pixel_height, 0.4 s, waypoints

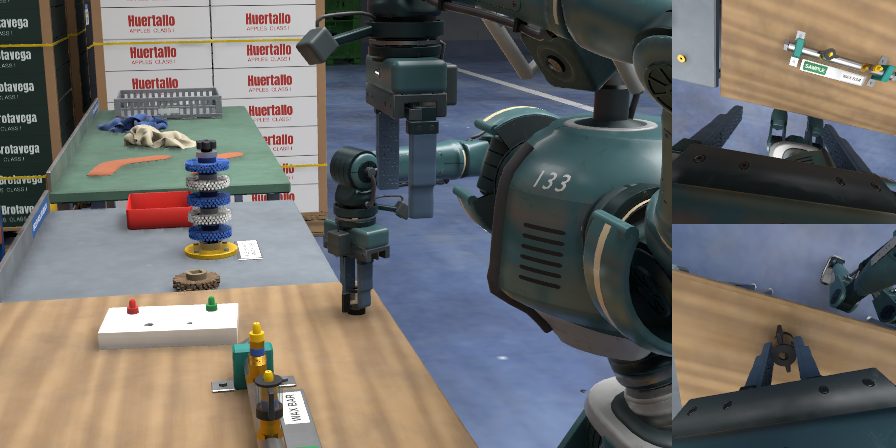R 27 485 1437, 0 100 1, 61 1 -80, 29. L 60 184 848, 0 100 0, -18 0 98, 110. Base. Camera 512, 0 25 97, 100 1 0

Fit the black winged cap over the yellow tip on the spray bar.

R355284046500500500487 B500500500
